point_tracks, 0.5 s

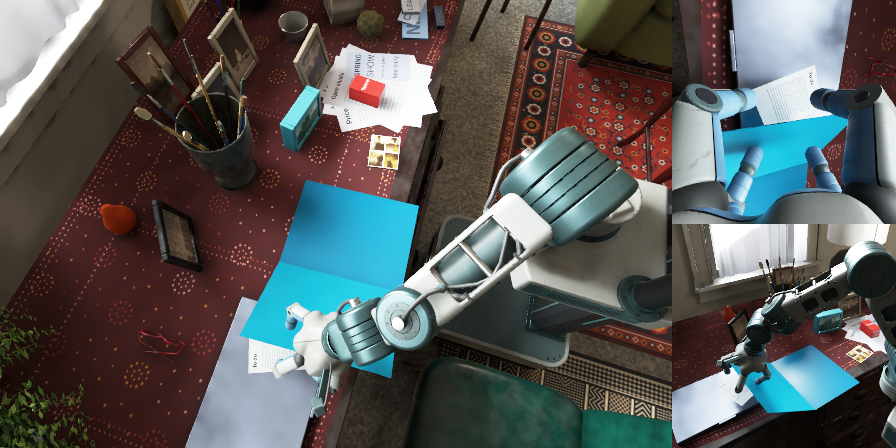R -58 237 739, -39 36 85, -50 -86 14, 84, tips 0 -52 158, 51 0 157, 0 52 158, -51 0 158. Camera 913, -1 -37 -93
0: (328.0, 341.4, 0.637)
1: (317.9, 373.5, 0.731)
2: (291.1, 323.6, 0.746)
3: (0.000, -0.052, 0.158)
4: (0.051, 0.000, 0.157)
5: (0.000, 0.052, 0.158)
6: (-0.051, 0.000, 0.158)

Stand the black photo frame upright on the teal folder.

0: (330.4, 345.9, 0.691)
1: (314.0, 385.9, 0.766)
2: (292.7, 335.8, 0.796)
3: (0.000, -0.052, 0.157)
4: (0.051, 0.000, 0.158)
6: (-0.052, 0.000, 0.158)
